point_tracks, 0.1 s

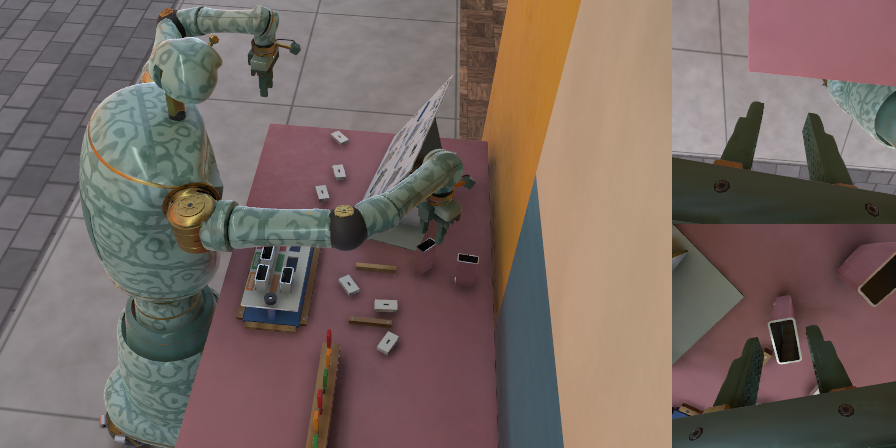R 230 23 1821, -2 70 71, 67 54 -51, 39. L -197 -386 2155, -2 70 71, -24 69 -69, 36. Base. Camera 2244, 1 -71 -71
0: (436.8, 196.2, 1.736)
1: (421.9, 226.1, 1.836)
2: (439.9, 239.4, 1.806)
10: (263.6, 50.4, 2.069)
11: (262.6, 92.6, 2.135)
12: (268.5, 81.6, 2.174)
base: (0.000, 0.000, 0.000)

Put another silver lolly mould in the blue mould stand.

0: (435.2, 198.2, 1.736)
1: (420.8, 227.7, 1.837)
2: (438.6, 241.2, 1.807)
10: (263.6, 50.4, 2.070)
11: (262.5, 92.6, 2.135)
12: (268.5, 81.6, 2.174)
